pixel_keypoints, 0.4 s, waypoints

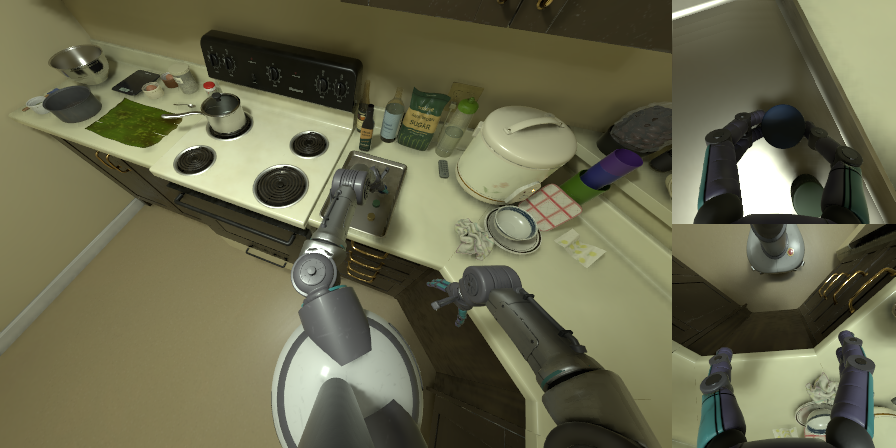R 252 180 517, 0 48 88, -40 -80 44, 83, tips 0 -50 96, 8 49 97, -8 49 97. L 189 -144 911, 43 7 90, 65 67 -37, 27, tips 0 19 96, 8 -19 97, -8 -19 97. Camera 765, 0 -48 -88

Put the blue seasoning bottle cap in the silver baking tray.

R635598499 L536438515549455511539442516t500501500i500499500m500499500
